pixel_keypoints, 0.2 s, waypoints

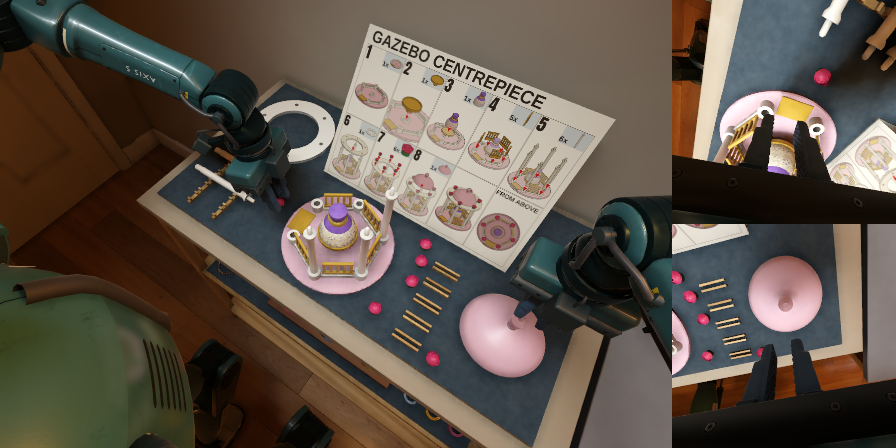R 256 117 478, 0 52 85, 82 48 -30, 17. L -103 -46 664, 19 58 79, 39 -78 49, 23. Base. Camera 647, 0 -53 -85

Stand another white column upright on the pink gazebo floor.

R749578500 L429373536442429543430453545 B500500500
